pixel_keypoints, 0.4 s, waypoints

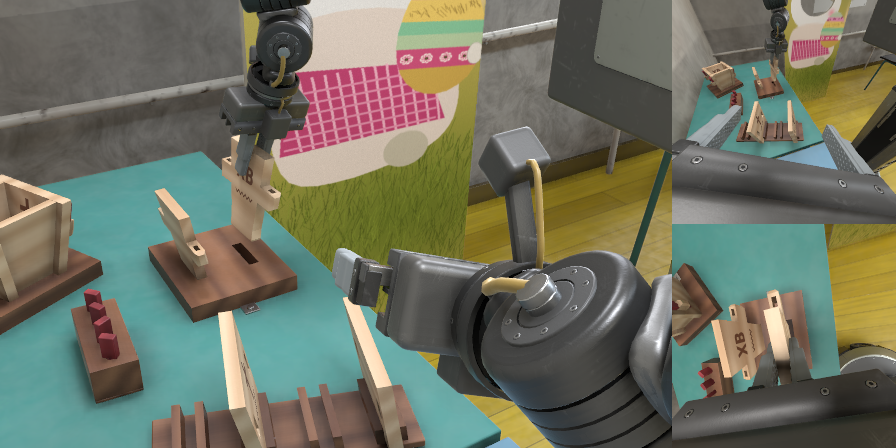R -125 -86 1079, -29 74 61, 82 -13 55, 15. L 64 38 506, -21 -10 97, 96 16 22, 110. Base. Camera 617, 0 -88 -48

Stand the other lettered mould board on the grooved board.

R433339521409439526421438517 L668642499 B500500500
